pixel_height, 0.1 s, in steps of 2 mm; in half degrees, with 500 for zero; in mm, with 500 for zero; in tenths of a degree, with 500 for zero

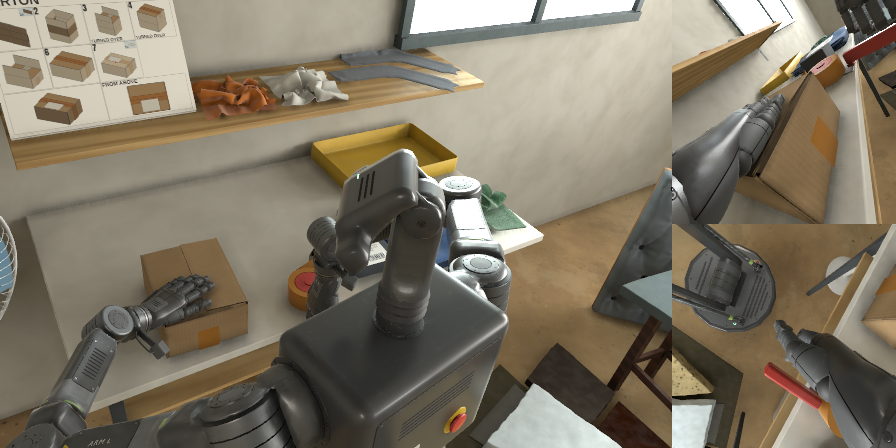R 116 908 874, 63 74 22, -67 67 -34, 0, tips 64 96 79, 23 80 105, 4 84 111, -13 80 107, -32 71 93. L -238 954 867, 22 90 38, -46 43 -78, 30, tips 55 -104 74, 27 -145 95, 4 -153 101, -18 -145 97, -40 -123 85. Base. Camera 1805, 6 60 80, 99 -10 0

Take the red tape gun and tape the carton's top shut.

R345318447t500500500i500500500m500501500r500499499l501498497 L183324424499500501499t499501501i500501501m500501502r500502502l500500500 B500500500
